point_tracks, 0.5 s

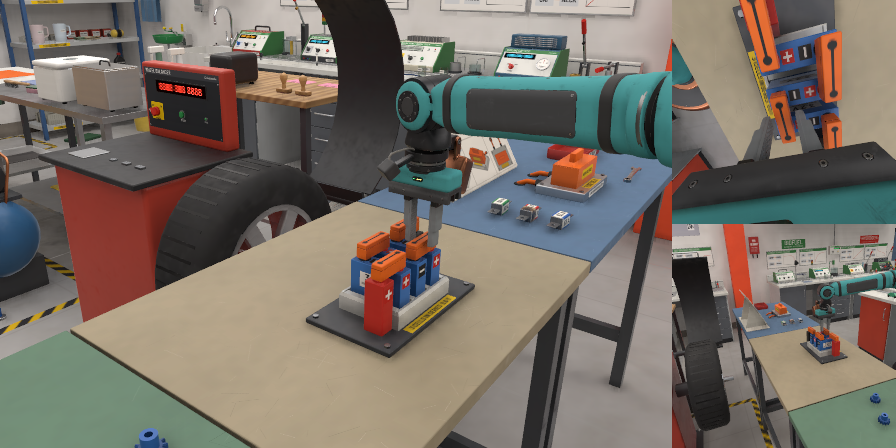R 145 20 1010, 0 93 37, -79 -23 57, 32. Camera 528, 0 -93 -37
0: (424.7, 166.6, 0.966)
1: (434.4, 238.7, 0.995)
2: (407.4, 231.3, 1.025)

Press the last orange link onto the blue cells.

0: (427.9, 110.7, 0.932)
1: (437.8, 187.1, 0.962)
2: (409.8, 181.0, 0.991)
